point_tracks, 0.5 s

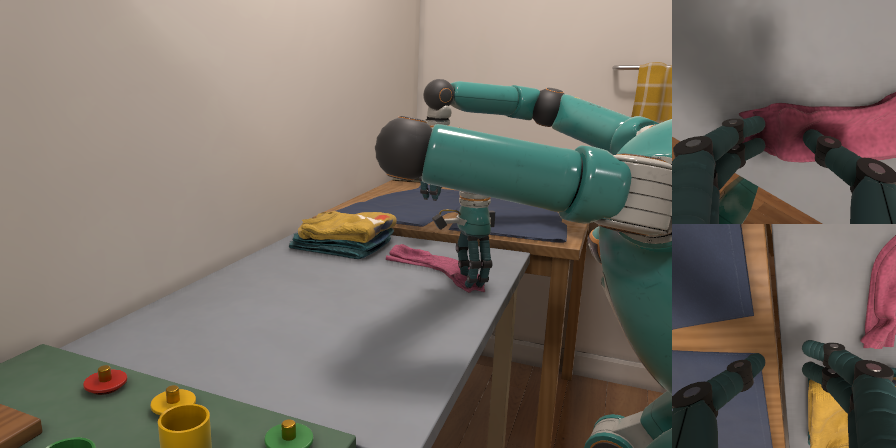R 242 -80 1438, 0 96 27, -46 24 -86, 34, tips 0 -27 145, 12 25 147, -12 25 147. L 269 104 1172, 0 97 26, -15 -25 96, 35, tips 0 27 145, 12 -26 147, -12 -26 147. Base. Camera 425, -1 -97 -26
0: (435.4, 141.9, 1.406)
1: (436.4, 188.5, 1.462)
2: (429.5, 192.6, 1.415)
3: (0.000, -0.027, 0.145)
4: (0.012, 0.025, 0.147)
5: (-0.012, 0.025, 0.147)
10: (472.6, 216.9, 1.141)
11: (463.8, 270.1, 1.198)
12: (474.0, 279.4, 1.145)
13: (0.000, 0.027, 0.145)
14: (0.012, -0.026, 0.147)
15: (-0.012, -0.026, 0.147)
base: (0.000, 0.000, 0.000)

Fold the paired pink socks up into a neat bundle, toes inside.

0: (435.4, 142.0, 1.406)
1: (436.3, 188.6, 1.462)
2: (429.5, 192.7, 1.415)
3: (0.000, -0.026, 0.145)
10: (471.0, 217.4, 1.150)
11: (463.8, 271.6, 1.199)
12: (471.1, 278.2, 1.160)
13: (0.000, 0.019, 0.145)
14: (0.012, -0.017, 0.147)
15: (-0.012, -0.017, 0.146)
